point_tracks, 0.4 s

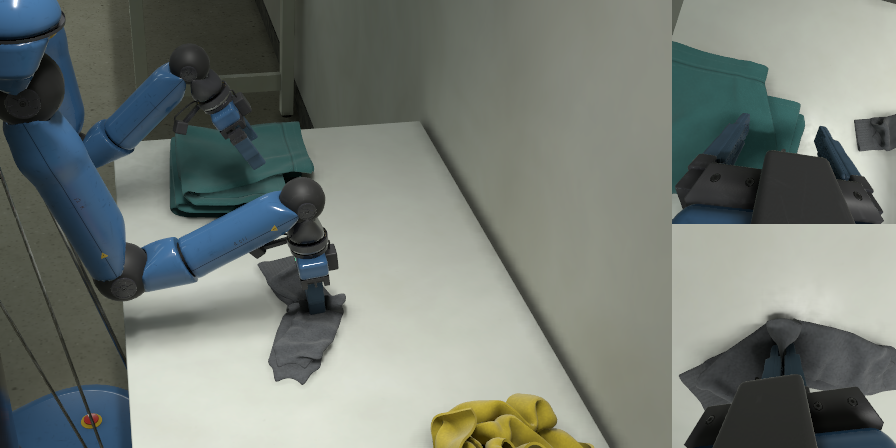R -36 142 1797, 9 81 57, 18 55 -81, 8. L -166 -150 2010, 48 66 58, 21 55 -81, 94. Base. Camera 1965, 4 -83 -56
0: (308.0, 248.9, 1.728)
1: (313.7, 298.0, 1.809)
2: (316.3, 307.7, 1.786)
10: (218.8, 103.4, 1.941)
11: (256.0, 161.8, 1.964)
12: (247.6, 133.6, 2.056)
base: (0.000, 0.000, 0.000)

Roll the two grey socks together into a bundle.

0: (308.0, 250.0, 1.729)
1: (313.6, 299.8, 1.808)
2: (316.0, 308.4, 1.788)
10: (219.3, 103.0, 1.940)
11: (256.5, 161.5, 1.964)
12: (247.9, 133.4, 2.055)
